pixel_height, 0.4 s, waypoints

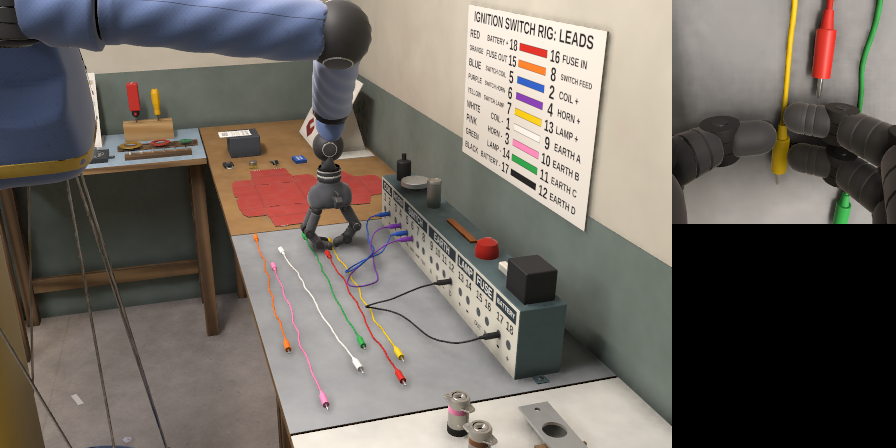R -29 734 1675, 0 100 -1, -97 0 -23, 5, tips 0 -17 159, 15 9 160, -15 13 160. Base. Camera 737, -1 37 93, 100 2 0

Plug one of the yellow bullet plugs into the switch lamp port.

R330245003500500500495t500507496i500494497m500496498 B500500500
